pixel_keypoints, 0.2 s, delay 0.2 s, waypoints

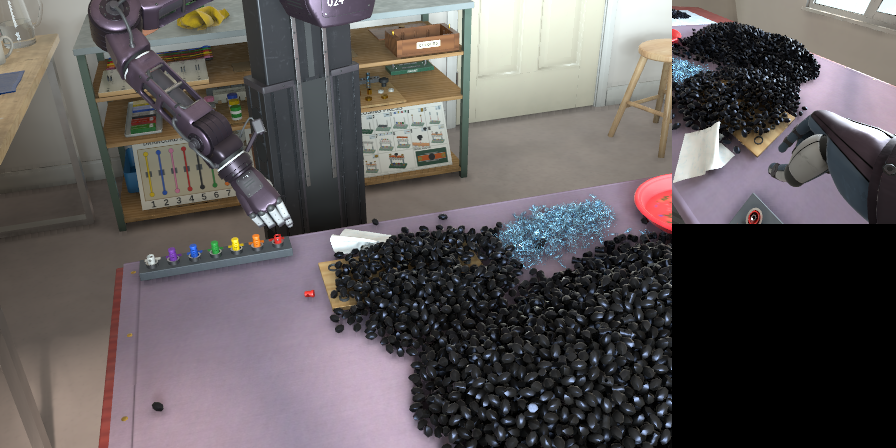R -92 -11 1301, 41 58 71, 47 53 -70, 9, tips 13 24 104, 13 55 105, 5 37 62, -8 33 55, -18 33 50. Base. Camera 733, -7 -87 -49

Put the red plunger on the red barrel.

R439424482455495478459507480t500500500i500500500m500500500r500500500l499500499 B500500500
